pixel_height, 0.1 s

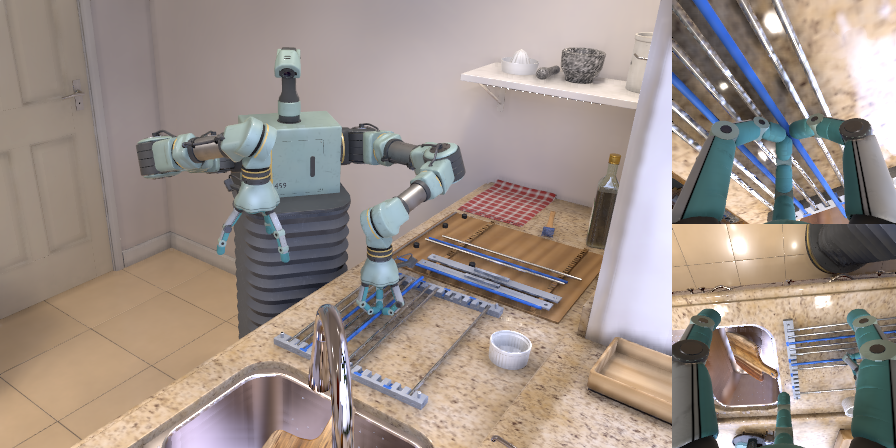R -153 637 1262, 1 100 0, 95 -1 31, 142, tips 0 -82 147, 71 41 147, -71 41 147. L 126 848 1328, 5 100 -3, 83 -6 -56, 3, tips 0 15 132, 6 -3 132, -6 -4 132. Base. Camera 1128, 1 42 91, 100 -2 0

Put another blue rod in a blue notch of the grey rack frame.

R258243491500500500500 L379311279500500500497t500495497i493504494m507504495 B500500500
